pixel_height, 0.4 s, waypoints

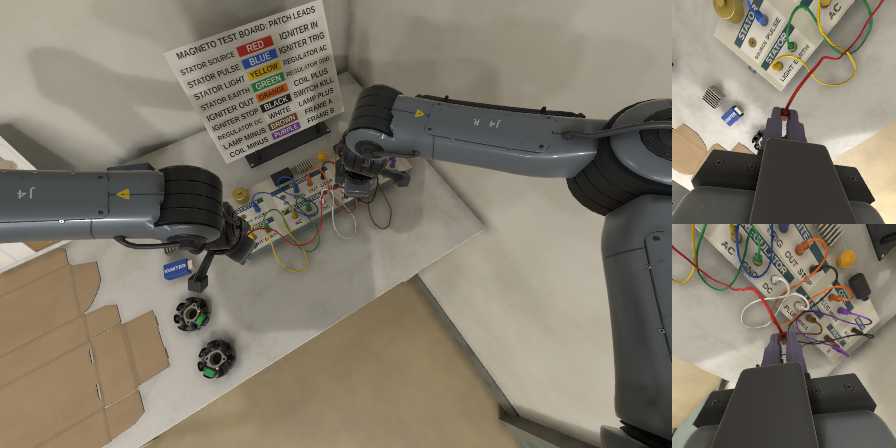R 38 570 344, -6 97 24, 5 -24 97, 11. L -215 571 193, -14 98 17, 83 21 -51, 11. Base. Head -3 66. Camera 736, 0 92 40, 100 0 0

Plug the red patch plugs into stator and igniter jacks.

R297188163501524546489 L220226162537480476489 B500500500 E499500
